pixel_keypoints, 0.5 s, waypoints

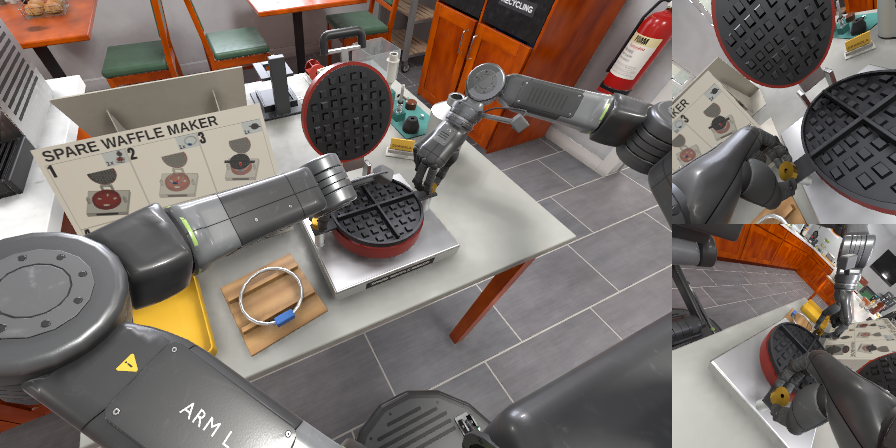R 218 -90 715, 0 64 77, -79 47 -39, 19, tips 15 29 124, 24 63 125, 5 64 125, -10 42 56, -22 42 51. L -36 -5 644, 1 64 77, 35 71 -60, 20, tips 15 -31 124, 23 -66 125, 6 -65 125, -10 -42 56, -22 -42 51. Base. Camera 1394, 0 -64 -77

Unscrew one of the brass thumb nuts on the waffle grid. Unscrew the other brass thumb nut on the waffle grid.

R607374500592435500595446499t501516495i498491498m500492497r500500500l500500500 L479428500488495517477492484t503484496i499509497m500508497r500500500l501500500 B500500500
